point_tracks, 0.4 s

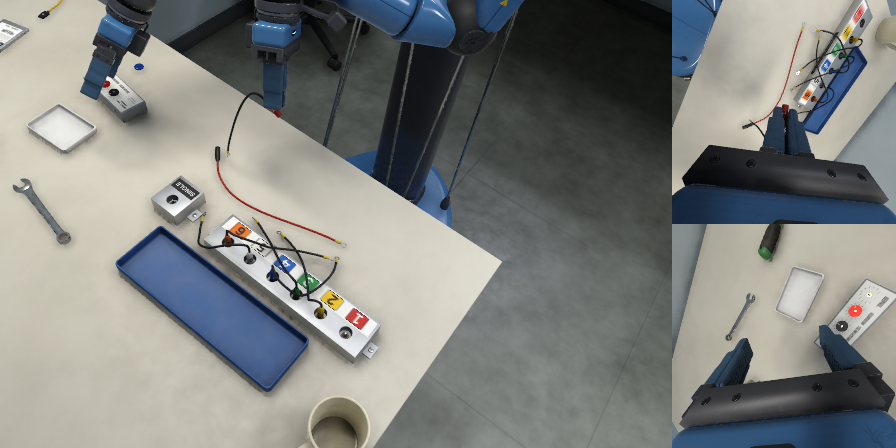R -419 -258 920, -54 70 46, -8 -58 81, 94. L -99 -201 837, -11 85 52, -21 50 -84, 8. Camera 779, 9 -56 -82
0: (123.3, 18.3, 0.866)
1: (89.2, 90.0, 0.874)
2: (108.1, 67.2, 0.967)
10: (277.1, 20.7, 0.774)
11: (270.8, 101.2, 0.825)
12: (276.1, 96.2, 0.849)

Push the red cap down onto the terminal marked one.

0: (123.7, 18.2, 0.865)
1: (89.5, 89.9, 0.874)
2: (108.4, 67.1, 0.966)
10: (321.8, 58.8, 0.752)
11: (309.1, 138.5, 0.802)
12: (309.5, 134.0, 0.819)
